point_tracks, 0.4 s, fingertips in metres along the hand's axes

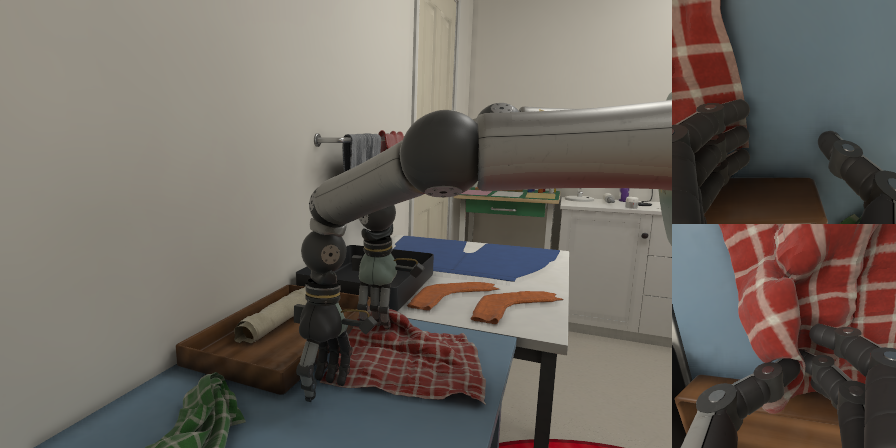R 97 196 1026, 6 94 33, -34 33 -88, 0, tips 0 3 139, 23 29 147, 0 15 150, -23 29 147. L -27 277 820, -3 99 12, -44 9 -89, 56, tips 0 37 145, 23 -36 146, 0 -36 147, -23 -36 146. Camera 448, 0 -98 -19
0: (377.5, 262.4, 0.987)
1: (380.2, 310.2, 1.035)
2: (377.9, 314.7, 1.018)
3 thumb: (0.000, 0.003, 0.139)
4 index: (0.023, 0.029, 0.147)
5 middle: (0.000, 0.015, 0.150)
6 ring: (-0.023, 0.029, 0.147)
10: (321.3, 314.5, 0.807)
11: (309.2, 389.8, 0.786)
12: (329.4, 372.7, 0.854)
13 thumb: (0.000, 0.037, 0.145)
14 index: (0.023, -0.036, 0.146)
15 middle: (0.000, -0.036, 0.147)
16 ring: (-0.023, -0.036, 0.146)

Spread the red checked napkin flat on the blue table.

0: (379.5, 274.1, 0.985)
1: (381.8, 321.8, 1.032)
2: (379.5, 326.4, 1.015)
3 thumb: (0.000, 0.019, 0.128)
5 middle: (0.000, -0.013, 0.138)
10: (321.3, 314.7, 0.807)
11: (309.1, 390.0, 0.786)
12: (329.5, 372.8, 0.855)
13 thumb: (0.000, 0.038, 0.145)
14 index: (0.023, -0.035, 0.146)
16 ring: (-0.023, -0.037, 0.147)
